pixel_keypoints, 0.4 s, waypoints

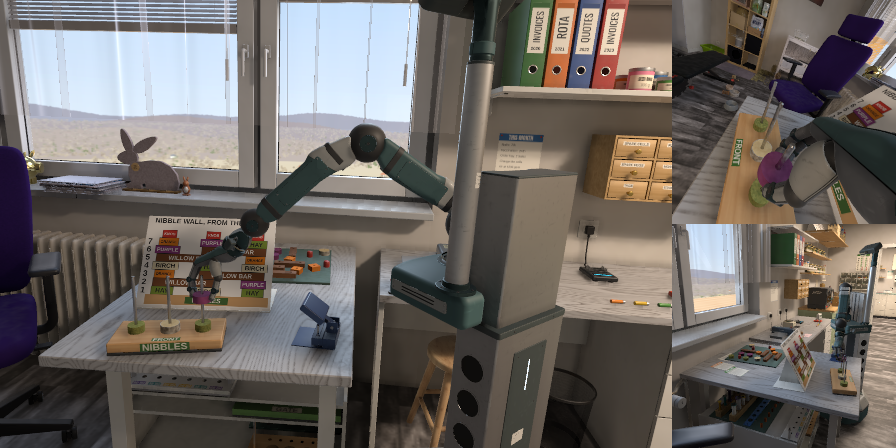R -354 186 1138, -15 99 -6, -93 -12 36, 39, tips 15 19 125, 25 73 126, 6 72 125. Base. Camera 1341, 4 -97 -23

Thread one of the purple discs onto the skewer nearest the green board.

R375563511374631513361627508t501512498i499492498m500495498 B500500500
